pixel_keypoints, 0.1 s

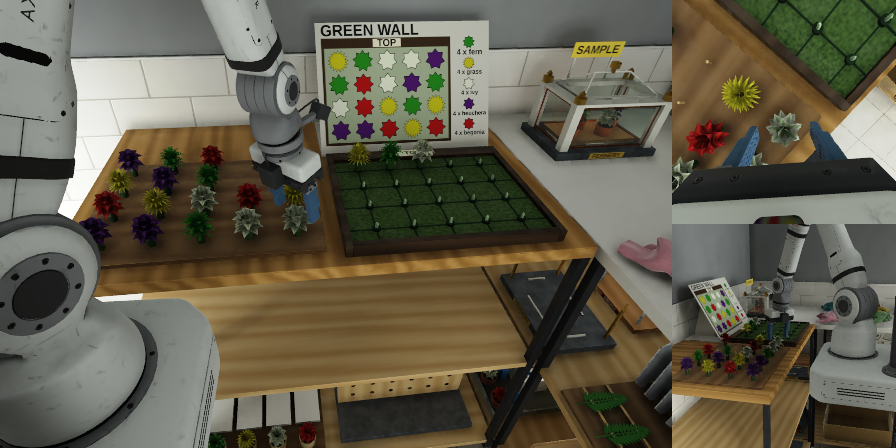R -69 -31 723, 10 68 72, 79 39 -48, 68. Base. Camera 499, 2 -78 -62

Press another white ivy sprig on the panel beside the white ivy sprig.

R447407522443474516477500523
